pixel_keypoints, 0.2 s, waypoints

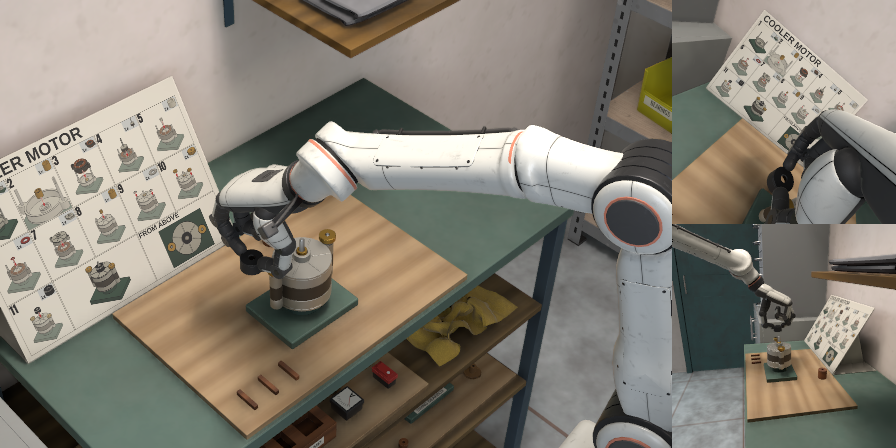R -123 55 1664, -3 73 68, -75 -47 46, 15, tips 24 41 154, 25 90 156, 9 64 89, -14 60 80, -31 59 73. Camera 1325, 2 -74 -67

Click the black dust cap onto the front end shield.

R439431505445527507436519503t502510496i502490496m500499500r500500500l501500500
